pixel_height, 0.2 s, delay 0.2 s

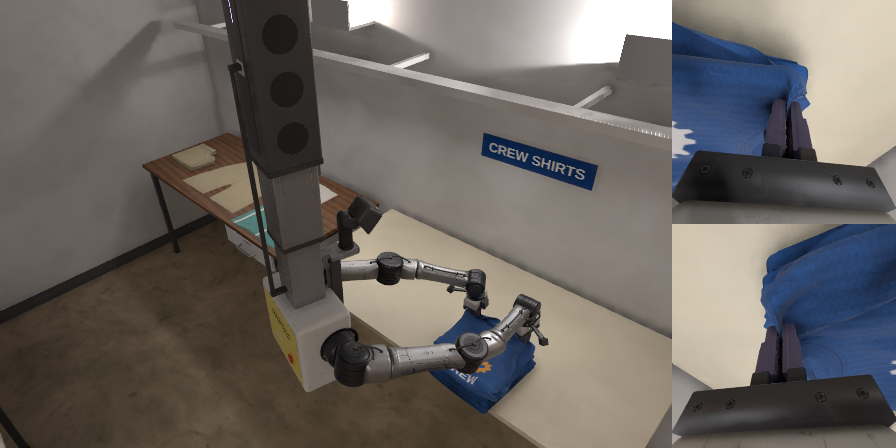R 604 1406 1281, 11 99 10, -86 15 -49, 4. L 460 1405 1424, 10 99 10, 66 -14 74, 3. Base. Camera 1529, -4 55 83, 100 7 0

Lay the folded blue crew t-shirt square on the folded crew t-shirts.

R524336115504498496501 L475310117503502496497 B500500500
